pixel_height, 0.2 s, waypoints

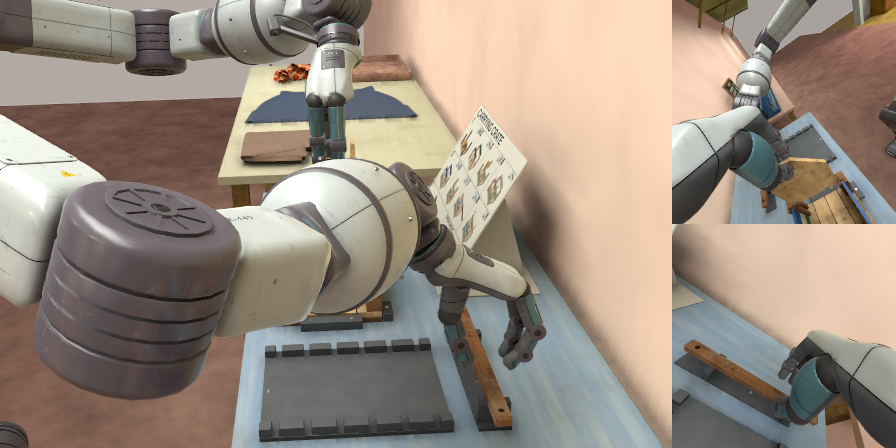R 183 542 866, 6 100 0, 100 -6 5, 34, tips 22 31 153, 30 85 155, 5 85 154. L -24 346 1089, -2 100 -6, -3 6 100, 1, tips 22 -46 153, 31 -67 155, 6 -68 154. Base. Camera 623, -1 38 92, 100 3 0

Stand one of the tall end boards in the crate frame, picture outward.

R486349081500500500501t500500500i500499500m500500500 L325170258500500500499t503484495i499511496m500506497 B500500500
